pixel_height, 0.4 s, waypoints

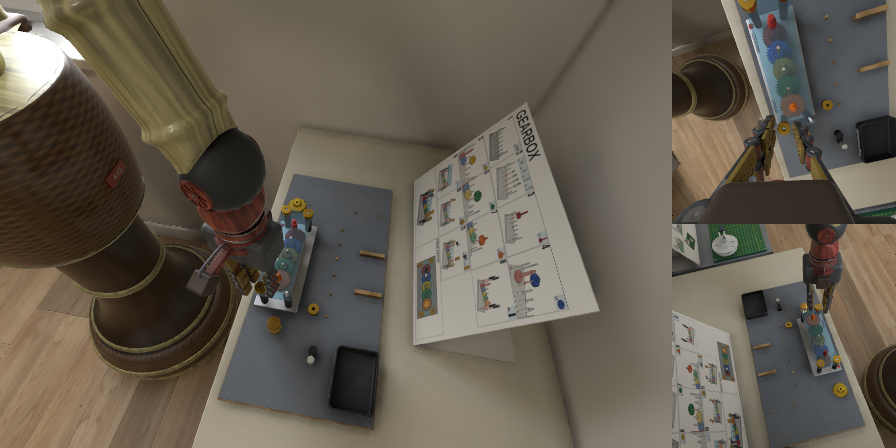R -98 508 223, 0 100 0, 93 1 -38, 28. Base. Camera 606, 5 82 57, 100 -6 0

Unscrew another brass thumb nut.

R259283097500607501489 B500500500
